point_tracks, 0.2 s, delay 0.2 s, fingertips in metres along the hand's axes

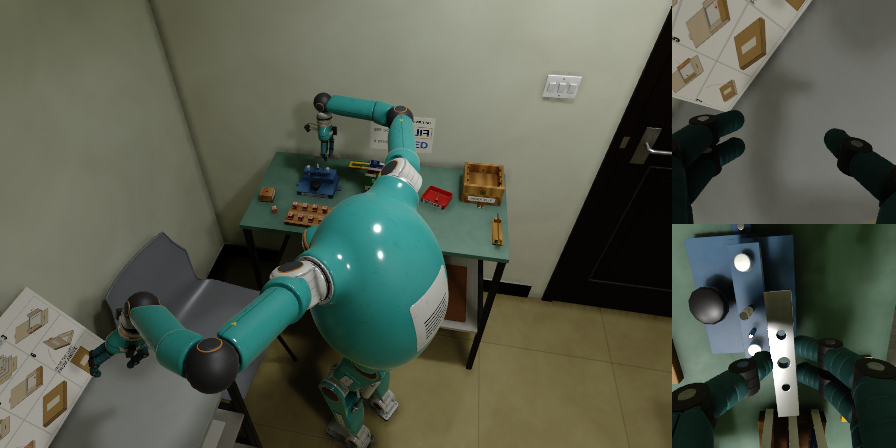R -36 -277 1875, 4 71 70, 23 -69 69, 13, tips 0 -16 145, 12 14 147, -12 15 147. L -543 348 1149, -50 70 51, 74 5 67, 60, tips 0 40 145, 12 -38 147, -12 -38 146. Base. Camera 1257, -4 -71 -70
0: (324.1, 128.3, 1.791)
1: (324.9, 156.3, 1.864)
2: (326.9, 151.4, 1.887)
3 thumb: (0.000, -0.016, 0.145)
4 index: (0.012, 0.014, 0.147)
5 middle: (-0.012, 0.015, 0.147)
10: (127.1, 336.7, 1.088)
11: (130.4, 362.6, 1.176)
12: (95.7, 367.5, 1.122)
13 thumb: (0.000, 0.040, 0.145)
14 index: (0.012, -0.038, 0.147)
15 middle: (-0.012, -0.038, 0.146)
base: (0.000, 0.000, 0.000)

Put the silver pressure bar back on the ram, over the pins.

0: (322.5, 128.8, 1.788)
1: (323.7, 155.8, 1.866)
2: (325.0, 152.8, 1.880)
3 thumb: (0.000, -0.006, 0.141)
4 index: (0.012, 0.005, 0.144)
5 middle: (-0.012, 0.008, 0.144)
10: (127.1, 336.8, 1.088)
11: (130.5, 362.7, 1.176)
12: (95.5, 367.6, 1.122)
15 middle: (-0.012, -0.037, 0.146)
